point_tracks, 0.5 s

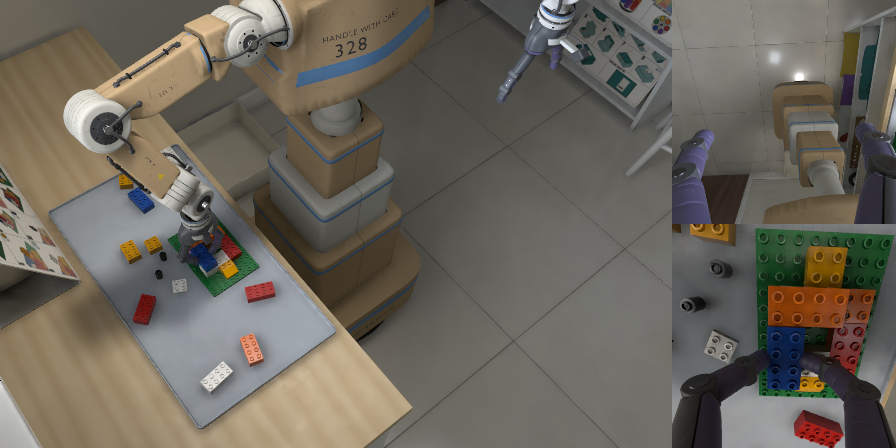R -299 70 1607, -6 54 84, 76 -52 39, 24, tips 0 -20 145, 0 21 146. L 370 -277 1365, -6 54 84, -78 50 -38, 126, tips 0 75 146, 0 -74 147. Base. Camera 1458, 6 -54 -84
0: (196.5, 225.4, 1.506)
1: (193.9, 259.4, 1.598)
2: (210.4, 248.9, 1.615)
3: (0.000, -0.020, 0.145)
4: (0.000, 0.021, 0.146)
10: (547.7, 30.2, 1.264)
11: (501.9, 94.7, 1.337)
12: (553.7, 62.4, 1.392)
13: (0.000, 0.075, 0.146)
14: (0.000, -0.074, 0.147)
base: (0.000, 0.000, 0.000)

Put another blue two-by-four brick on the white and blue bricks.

0: (197.1, 226.8, 1.513)
1: (196.2, 259.5, 1.606)
2: (209.2, 251.2, 1.620)
3: (0.000, -0.021, 0.145)
4: (0.000, 0.022, 0.146)
10: (547.9, 30.1, 1.264)
11: (502.1, 94.6, 1.338)
12: (553.8, 62.4, 1.393)
